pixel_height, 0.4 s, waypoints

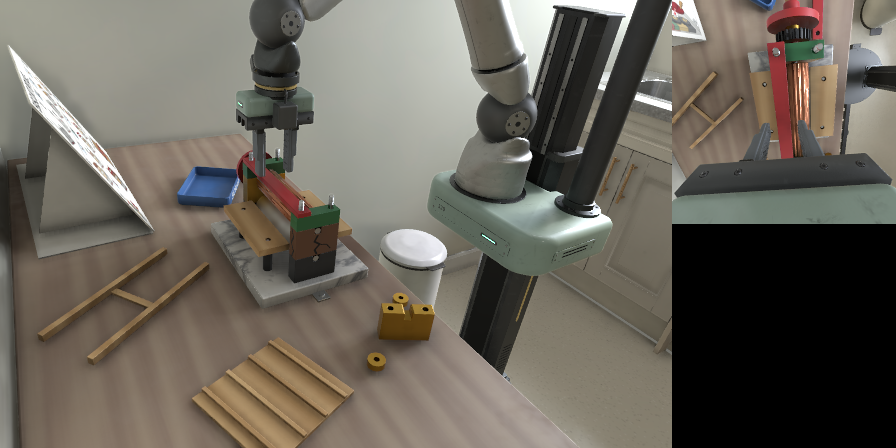R -74 325 731, 0 100 0, 86 0 51, 38. Base. Camera 506, 4 50 86, 100 -8 0

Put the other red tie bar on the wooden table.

R273178158500500500500 B500500500
